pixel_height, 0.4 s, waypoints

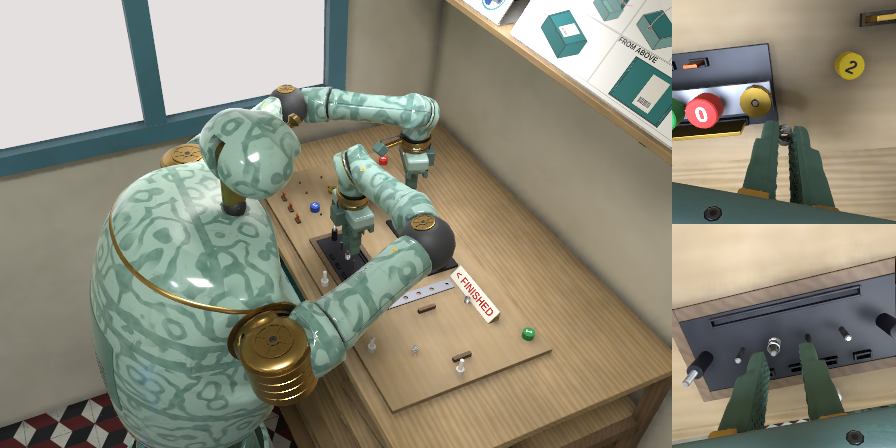R 58 1009 1098, 1 100 1, 41 1 -91, 25. L 199 992 1272, 1 100 -1, -9 1 100, 10. Base. Camera 1080, 2 65 76, 100 -2 0

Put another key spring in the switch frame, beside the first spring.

R387281097499500501500 L361209107499500501490
